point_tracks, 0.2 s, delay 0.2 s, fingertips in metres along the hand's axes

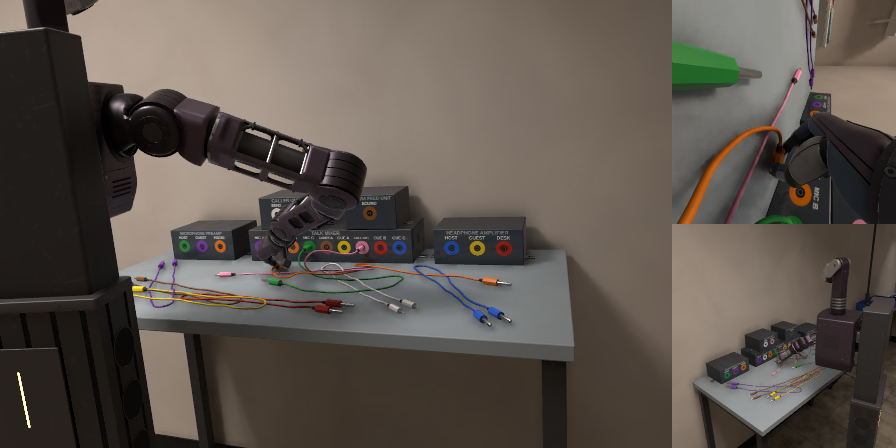R -136 100 1377, 33 52 79, -92 1 38, 4, tips 14 27 104, 13 50 106, 6 38 52, -9 36 47, -18 35 43. Base. Camera 363, -8 -98 -19
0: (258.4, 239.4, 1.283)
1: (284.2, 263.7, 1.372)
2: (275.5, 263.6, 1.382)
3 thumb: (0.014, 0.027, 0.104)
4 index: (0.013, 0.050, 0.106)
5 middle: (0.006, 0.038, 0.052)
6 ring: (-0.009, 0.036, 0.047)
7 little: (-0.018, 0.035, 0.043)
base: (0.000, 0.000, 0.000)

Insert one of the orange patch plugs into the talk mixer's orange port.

0: (258.9, 239.9, 1.283)
1: (286.9, 264.3, 1.370)
2: (273.6, 264.0, 1.384)
3 thumb: (0.014, 0.019, 0.104)
4 index: (0.012, 0.060, 0.105)
5 middle: (0.006, 0.037, 0.057)
6 ring: (-0.009, 0.035, 0.050)
7 little: (-0.018, 0.034, 0.046)
